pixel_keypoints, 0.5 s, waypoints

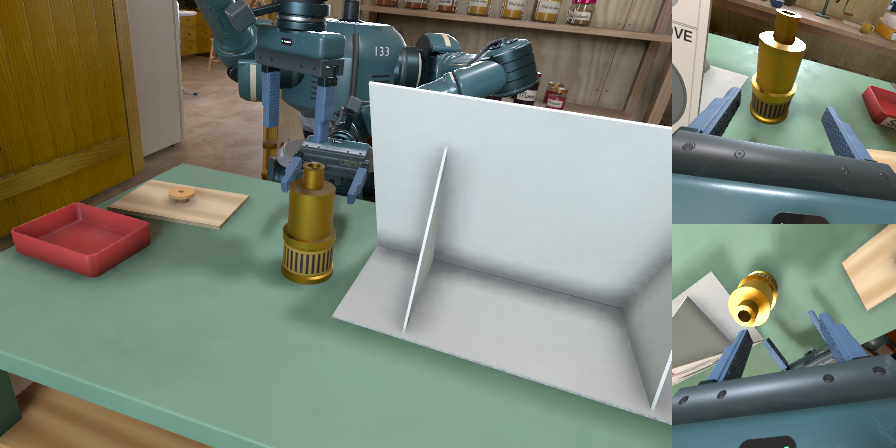R -55 -134 615, -9 89 45, -79 -34 51, 80. L -27 -55 707, -26 62 -74, -96 -19 19, 96. Base. Camera 364, 9 -89 -45

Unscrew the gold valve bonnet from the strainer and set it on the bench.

R486231443501396429459362466 L502421464446475459517495459 B500500500
